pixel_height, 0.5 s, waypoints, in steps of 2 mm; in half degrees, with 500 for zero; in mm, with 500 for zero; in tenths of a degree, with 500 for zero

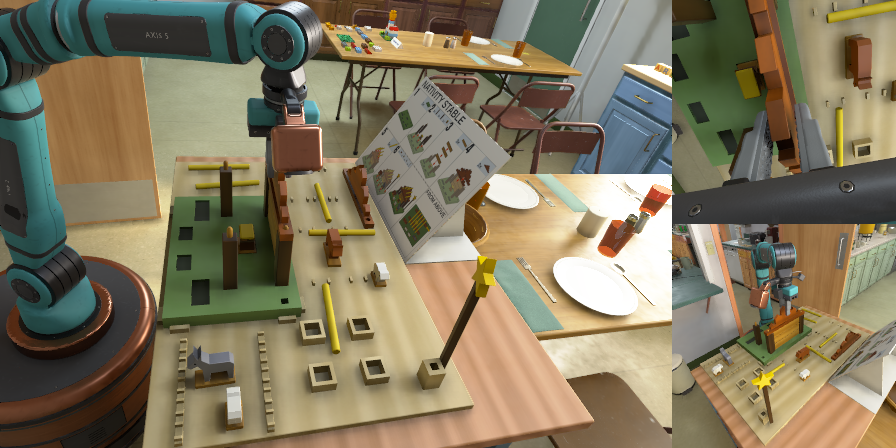R -45 398 667, 0 100 0, 97 0 22, 20. Base. Camera 1530, 8 60 80, 99 -14 0

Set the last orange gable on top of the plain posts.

R279161573500500500512
